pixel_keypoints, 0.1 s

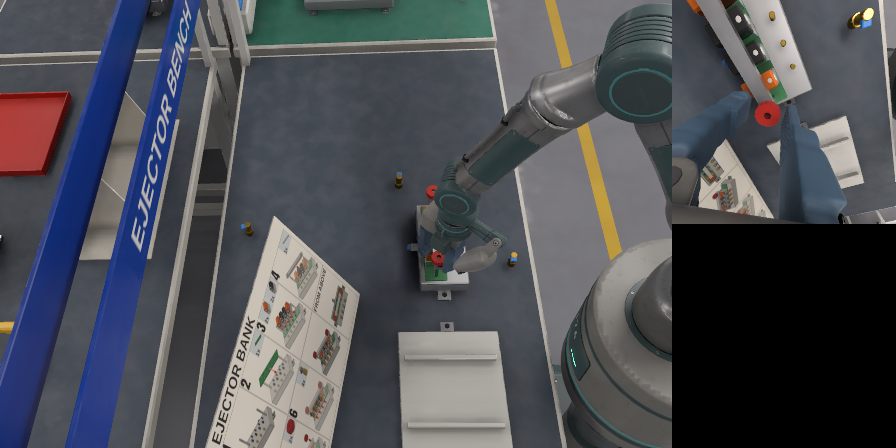R 219 77 1280, 5 56 83, 73 55 -41, 42. Base. Camera 1227, -6 -56 -83

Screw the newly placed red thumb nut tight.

R616500505595547499626555509 B500500500
